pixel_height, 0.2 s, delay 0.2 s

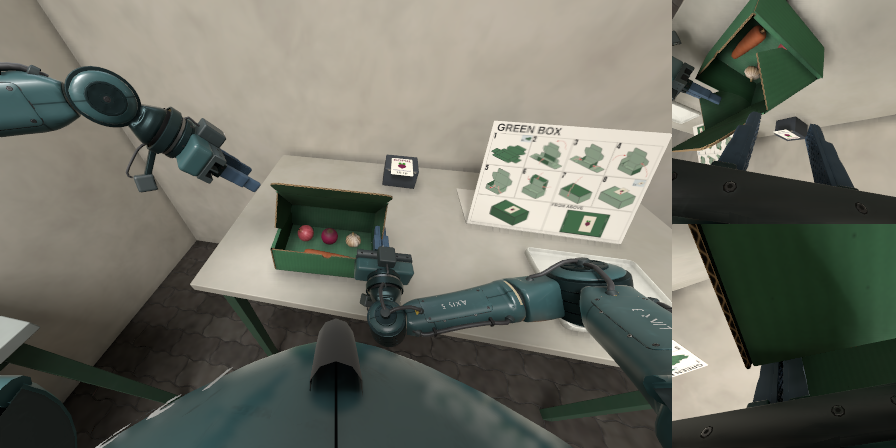R 103 386 358, 8 -1 100, -99 -7 8, 2. L -172 245 376, 53 77 35, -51 -4 86, 47. Base. Head 0 45. Camera 504, 0 71 71, 100 0 0

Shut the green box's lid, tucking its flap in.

R380232115498501500498 L287160298498539545500 B500500500
